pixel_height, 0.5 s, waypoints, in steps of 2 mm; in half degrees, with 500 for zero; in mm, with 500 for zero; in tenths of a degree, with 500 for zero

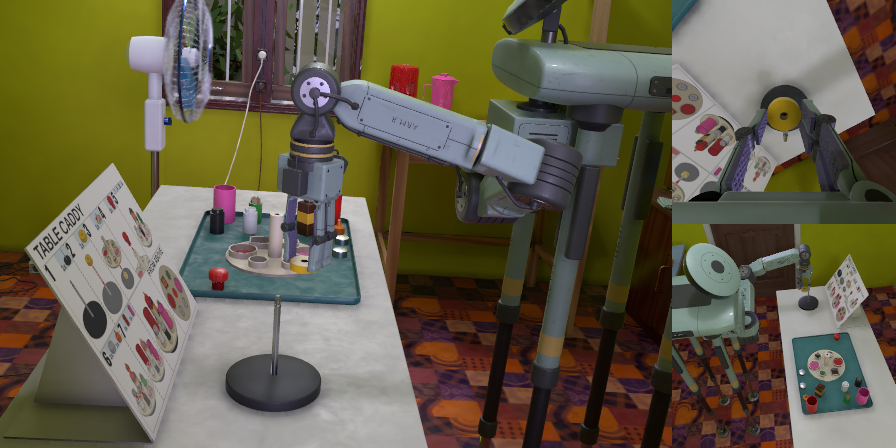R -17 401 1066, 0 100 0, 83 0 -56, 42. Base. Camera 1401, 2 31 95, 100 -7 0

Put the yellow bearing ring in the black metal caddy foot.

R277274491500500500491 B500500500
